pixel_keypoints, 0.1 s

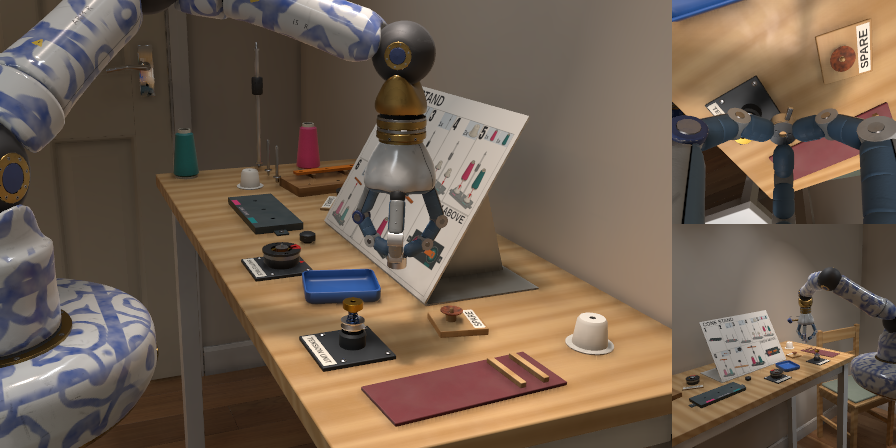R 78 41 977, 0 96 29, 79 18 -59, 18, tips 0 -18 133, 14 8 133, -14 8 133. Base. Camera 445, 1 -95 -30

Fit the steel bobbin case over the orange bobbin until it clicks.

R534395551526525545538531552t500503498i493496496m507497496 B500500500
